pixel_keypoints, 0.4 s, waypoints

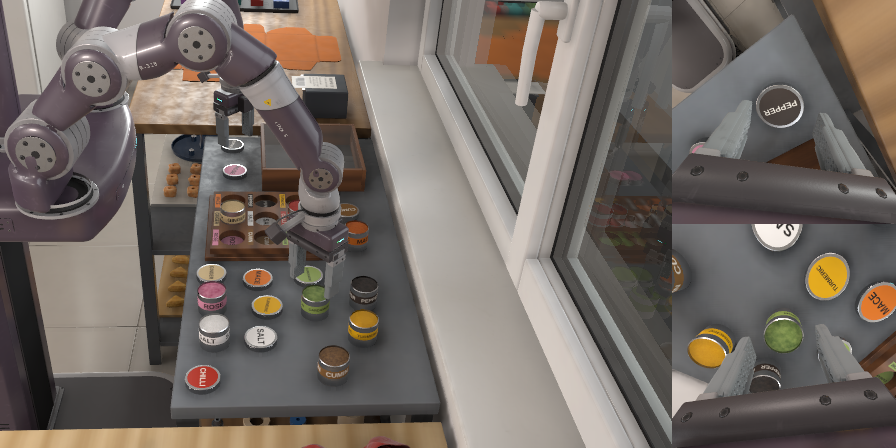R -37 96 1332, -7 82 56, -76 -41 50, 68. L -242 -214 1855, -6 83 55, 64 -39 66, 70. Base. Camera 893, 6 -83 -55

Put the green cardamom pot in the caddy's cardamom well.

R482525520497624518460590518 L399298500 B500500500
